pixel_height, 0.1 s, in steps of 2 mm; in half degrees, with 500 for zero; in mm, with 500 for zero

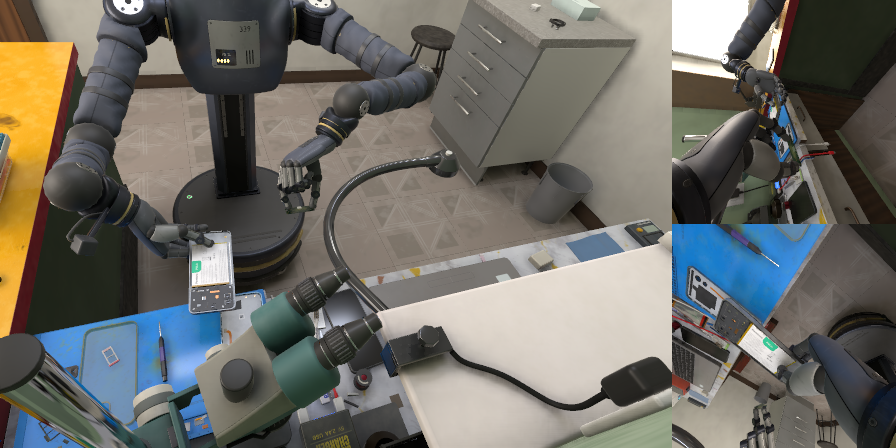R -154 567 439, 96 13 23, -11 99 -7, 3, tips 20 55 118, 22 71 129, 5 75 126, -9 78 116, -30 64 111. L 7 552 541, 12 80 -59, 95 8 31, 20, tips 17 -23 126, 21 -73 126, 6 -43 74, -10 -40 66, -21 -39 60. Camera 1427, 11 74 66, 99 -14 0

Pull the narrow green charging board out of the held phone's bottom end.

R196253422495501498497t500517489i499477494m499500499r501501500l500500500 L322208428491498497485t500495499i500505499m500500500r500500499l500500500
